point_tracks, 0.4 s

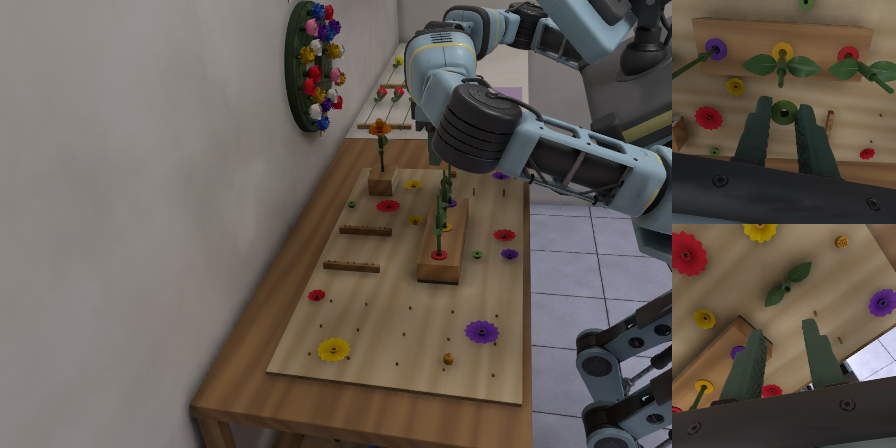R 247 -214 1366, 11 84 53, 71 -44 56, 31. L 197 -133 1162, 10 84 53, -42 52 -74, 21. Base. Camera 1545, -10 -84 -53
0: (442.5, 78.5, 1.303)
1: (436.2, 133.4, 1.352)
2: (449.8, 125.5, 1.380)
10: (435.3, 95.7, 1.098)
11: (433.1, 159.3, 1.146)
12: (439.3, 150.0, 1.177)
base: (0.000, 0.000, 0.000)

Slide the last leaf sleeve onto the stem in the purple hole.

0: (443.0, 116.6, 1.357)
1: (436.9, 167.9, 1.407)
2: (450.0, 159.6, 1.435)
10: (435.2, 95.9, 1.097)
11: (433.4, 158.7, 1.148)
12: (438.7, 150.8, 1.174)
